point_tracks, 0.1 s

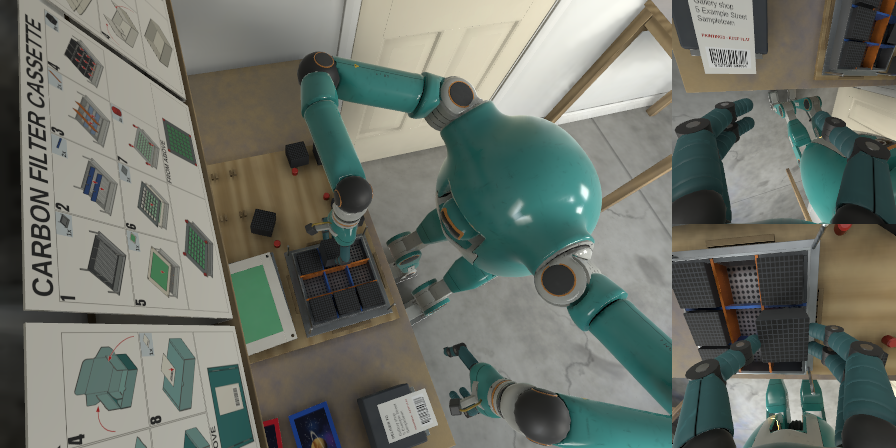R -3 56 970, -16 48 86, -30 -85 42, 49, tips 0 -34 145, 12 32 147, -12 33 147. L 237 297 799, -24 10 97, -24 -97 4, 67, tips 0 43 145, 12 -42 147, -12 -42 147. Base. Camera 1004, 11 -41 -91
0: (342.3, 222.4, 0.866)
1: (338.1, 259.1, 0.955)
2: (329.5, 234.0, 0.984)
3: (0.000, -0.034, 0.145)
4: (0.012, 0.032, 0.147)
5: (-0.012, 0.033, 0.147)
10: (491.1, 390.8, 0.683)
11: (448.5, 350.9, 0.801)
12: (459.5, 394.3, 0.797)
13: (0.000, 0.043, 0.145)
14: (0.012, -0.042, 0.147)
15: (-0.012, -0.042, 0.147)
base: (0.000, 0.000, 0.000)

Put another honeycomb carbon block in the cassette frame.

0: (341.6, 223.2, 0.871)
1: (337.0, 257.0, 0.963)
2: (330.3, 237.4, 0.986)
3: (0.000, -0.021, 0.143)
4: (0.012, 0.022, 0.145)
5: (-0.012, 0.022, 0.145)
10: (491.1, 390.7, 0.683)
11: (448.5, 350.9, 0.801)
12: (459.5, 394.2, 0.797)
13: (0.000, 0.042, 0.146)
